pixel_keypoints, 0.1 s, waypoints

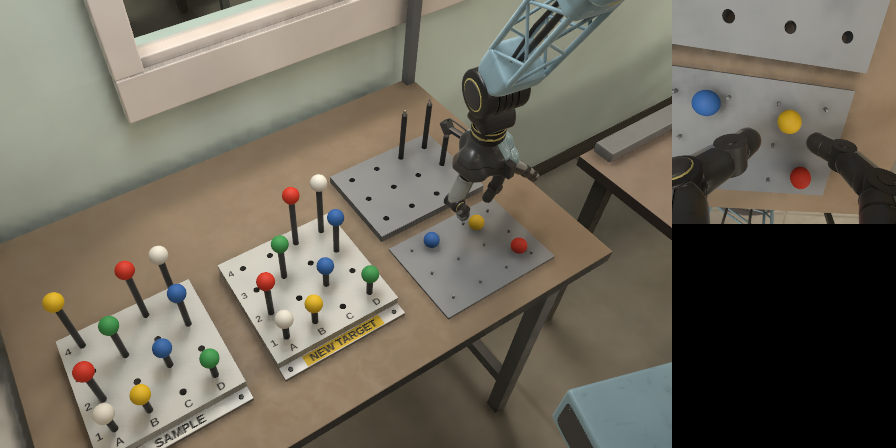R 273 -43 1178, 7 63 78, 79 -51 34, 43, tips 0 -34 176, 30 124 157, 0 32 178, -30 124 157. Base. Camera 1762, -2 -65 -76

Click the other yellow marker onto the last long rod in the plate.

R652402509634477509654455507t500501500i500499501m500500501r500500501 B499500500
